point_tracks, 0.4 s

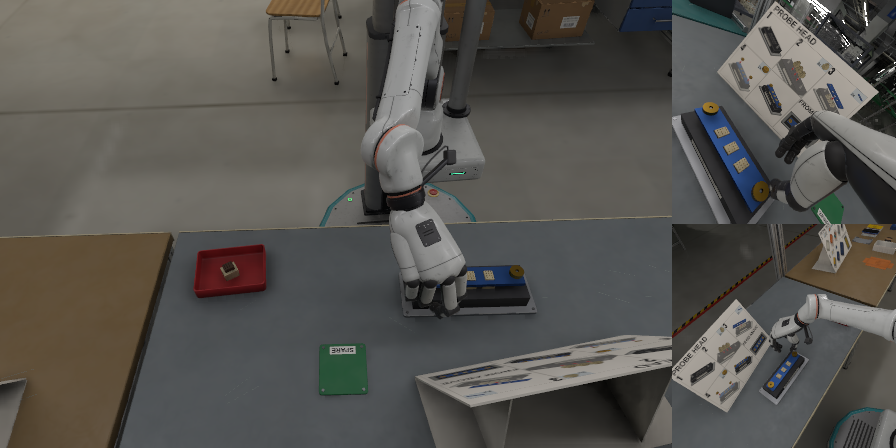R 181 125 881, 5 65 75, 44 67 -60, 38, tips 21 38 176, 34 97 178, 10 97 178, -14 57 94, -30 56 84. Base. Camera 840, -4 -66 -75
0: (438.3, 250.5, 0.790)
1: (422.3, 277.8, 0.898)
2: (439.4, 300.7, 0.864)
3: (0.021, 0.038, 0.176)
4: (0.034, 0.097, 0.178)
5: (0.010, 0.097, 0.178)
6: (-0.014, 0.057, 0.094)
7: (-0.030, 0.056, 0.084)
base: (0.000, 0.000, 0.000)

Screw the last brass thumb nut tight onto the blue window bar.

0: (439.1, 242.1, 0.783)
1: (420.7, 271.1, 0.890)
2: (442.0, 293.1, 0.856)
3: (0.021, 0.036, 0.177)
